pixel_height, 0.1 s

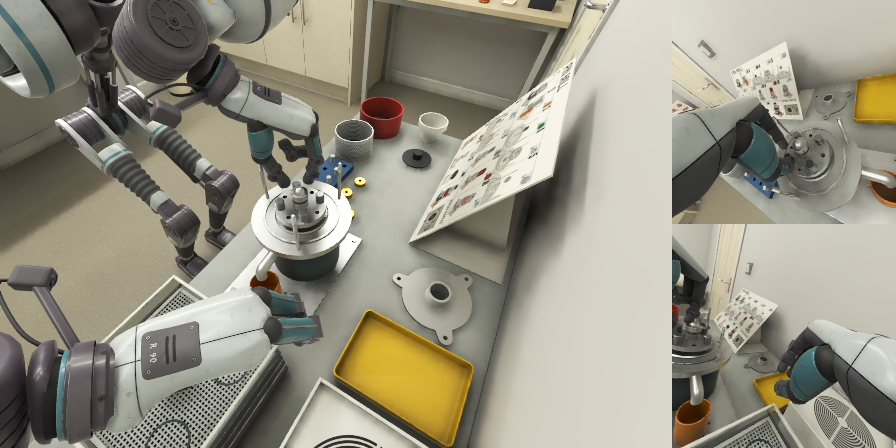R -62 360 135, 36 87 32, 89 -43 16, 15, tips 21 40 153, 30 76 154, 6 75 154. L -66 353 392, 7 100 1, -98 7 -19, 7, tips 22 -38 153, 23 -78 155, 9 -53 88. Base. Camera 540, 0 77 63, 100 -1 0

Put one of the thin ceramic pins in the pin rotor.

R280328180t500500500i500500500m500500500 L297159209500502500502t499501500i499498499m500499502 B500500500
